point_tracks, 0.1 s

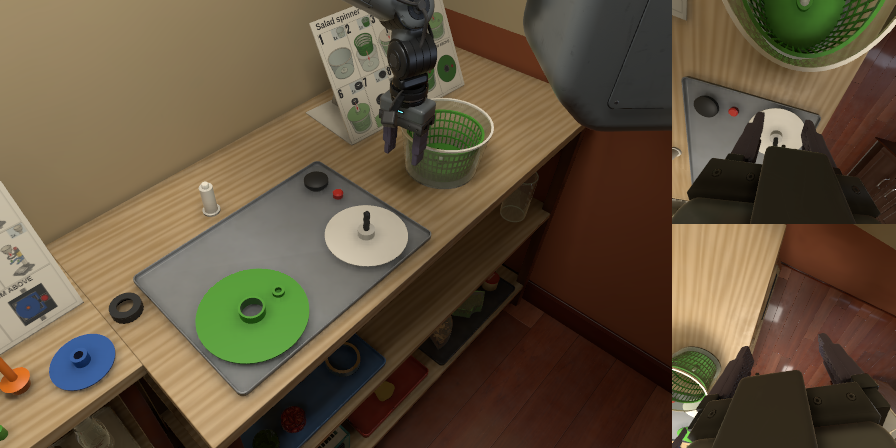R 630 -345 1142, 2 70 72, 98 15 -16, 94. L 135 -146 1062, 2 69 72, 78 43 -44, 54. Base. Camera 1693, -2 -70 -72
0: (650.8, 7.7, 1.056)
1: (600.0, 60.3, 1.151)
2: (656.5, 65.4, 1.132)
10: (407.1, 98.4, 0.976)
11: (418.5, 157.1, 1.046)
12: (387.3, 143.3, 1.079)
base: (0.000, 0.000, 0.000)

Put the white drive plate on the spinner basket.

0: (650.8, 7.5, 1.056)
1: (600.0, 60.2, 1.151)
2: (656.5, 65.2, 1.132)
10: (388.2, 119.8, 0.956)
11: (400.9, 178.7, 1.025)
12: (370.2, 163.5, 1.059)
